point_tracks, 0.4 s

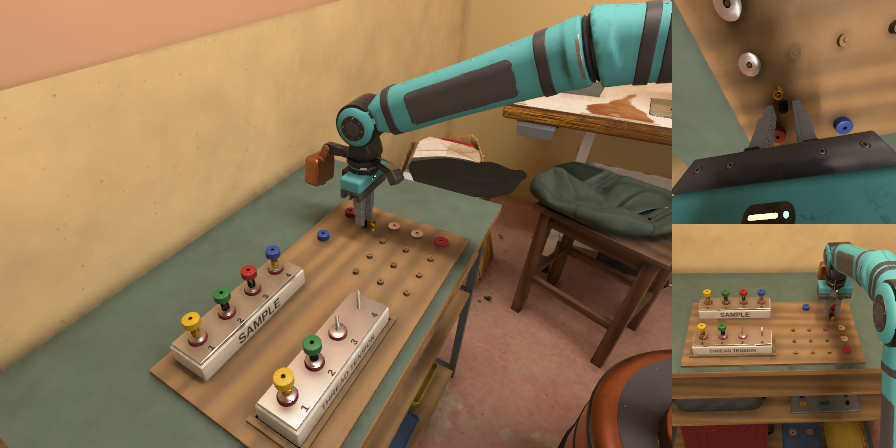R 63 -17 896, 4 80 59, -55 51 -66, 25. Camera 1279, -4 -81 -59
0: (362.8, 167.7, 0.825)
1: (368.0, 210.4, 0.910)
2: (357.8, 220.4, 0.881)

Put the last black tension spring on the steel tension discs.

0: (362.7, 173.5, 0.832)
1: (367.9, 215.3, 0.918)
2: (357.8, 225.4, 0.889)
